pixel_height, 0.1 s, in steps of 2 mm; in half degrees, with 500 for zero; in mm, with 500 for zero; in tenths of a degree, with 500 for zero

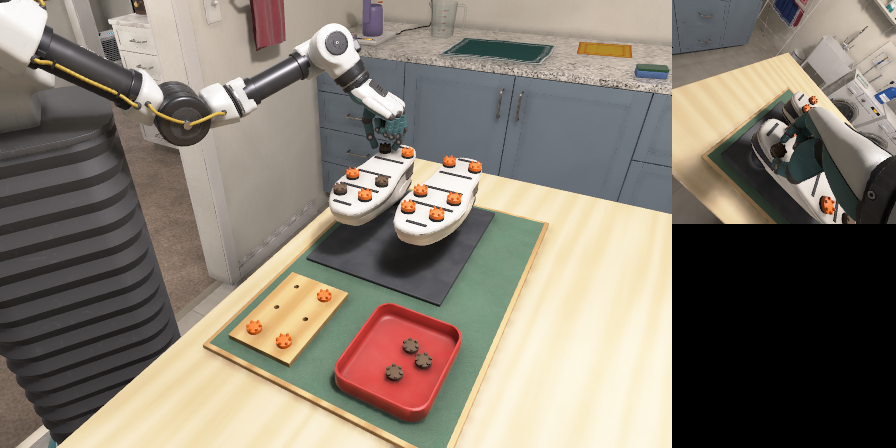R 86 429 931, 0 100 1, 96 0 -28, 15, tips 14 26 124, 15 68 125, 7 43 70, -10 41 60, -22 39 55. Base. Camera 1445, -2 56 83, 100 4 0

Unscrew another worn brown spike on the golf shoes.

R384143507499553500501t501499501i500500500m499500502r500500502l500501501 B500500500
